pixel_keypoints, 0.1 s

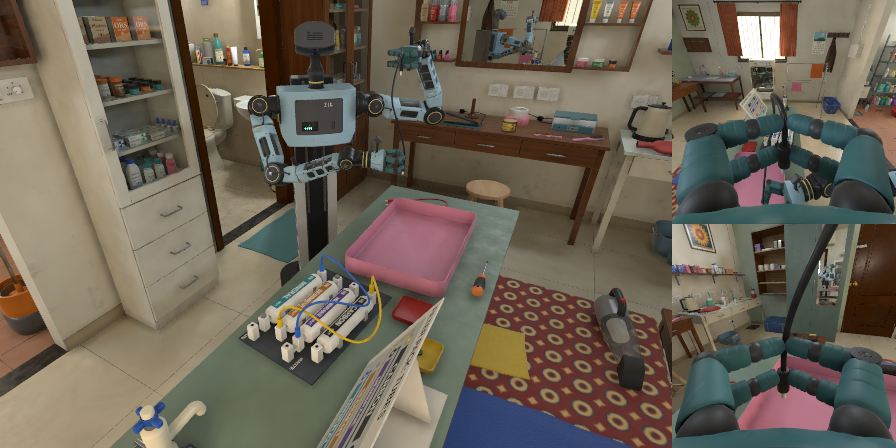R 260 -227 1418, 99 7 -10, -12 52 -84, 0, tips 19 -7 110, 19 9 110, -19 11 109, -19 -12 109. L 218 -551 1320, -45 50 -74, -89 -21 40, 2, tips 19 10 109, 19 -8 108, -19 -11 108, -19 13 108. Base. Camera 764, -1 -87 -49

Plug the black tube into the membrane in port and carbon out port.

R527397480559405495559408494t500507494i500489492m500490493r500510493 L576266507561281514564282516t500494496i500508494m500508495r500491494 B500500500
